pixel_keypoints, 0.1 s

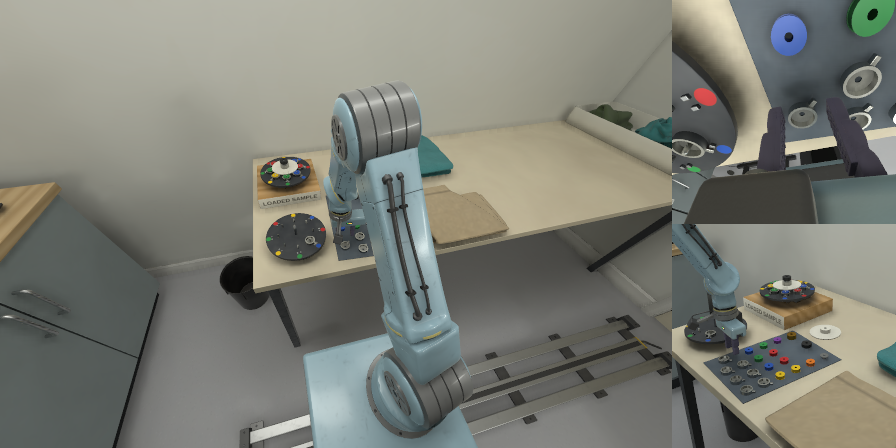R 13 31 775, 0 67 74, 99 -10 9, 35. Camera 639, 0 -67 -74

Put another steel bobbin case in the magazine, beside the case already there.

R503478484495518486511515486
